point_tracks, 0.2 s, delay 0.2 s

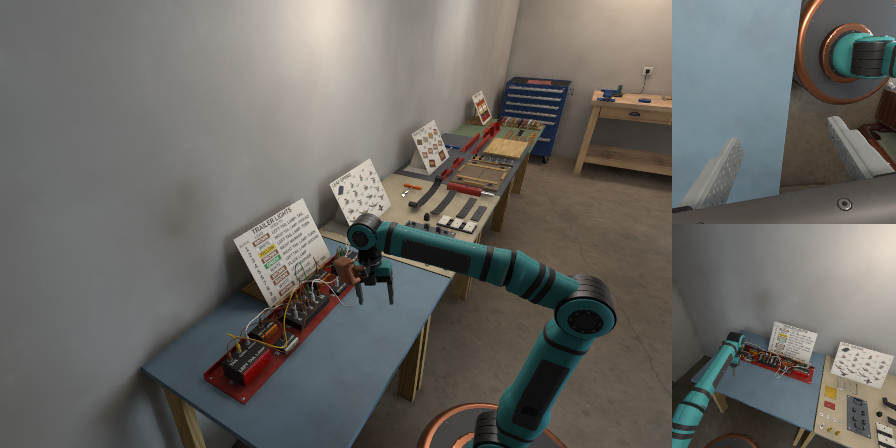R 119 224 1160, 17 91 39, 96 -6 -29, 80. Base. Camera 1859, -1 -87 -49
0: (369.6, 263.5, 1.113)
1: (358.7, 298.6, 1.174)
2: (392.0, 298.6, 1.145)
base: (0.000, 0.000, 0.000)

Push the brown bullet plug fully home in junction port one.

0: (383.3, 266.5, 1.099)
1: (372.9, 306.1, 1.142)
2: (406.9, 299.8, 1.136)
